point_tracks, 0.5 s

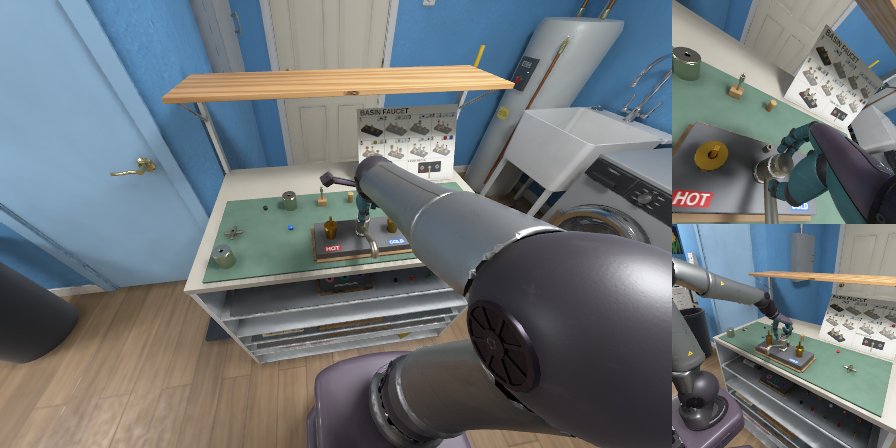R 80 -27 659, 0 71 71, 18 -69 70, 40, tips 15 19 125, 24 74 126, 6 74 125, -10 41 66, -22 39 59. Base. Head -7 46. Camera 580, 0 -70 -72
0: (366.3, 179.4, 0.575)
1: (361.2, 220.9, 0.638)
2: (363.1, 207.3, 0.680)
3: (0.015, 0.019, 0.125)
4: (0.024, 0.074, 0.126)
5: (0.006, 0.074, 0.125)
6: (-0.010, 0.041, 0.066)
7: (-0.022, 0.039, 0.059)
base: (0.000, 0.000, 0.000)
head: (-0.130, 0.800)

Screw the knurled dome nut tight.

0: (367.0, 178.5, 0.573)
1: (368.6, 218.8, 0.641)
2: (357.0, 206.9, 0.677)
3: (0.015, 0.020, 0.125)
5: (0.007, 0.074, 0.125)
6: (-0.010, 0.040, 0.065)
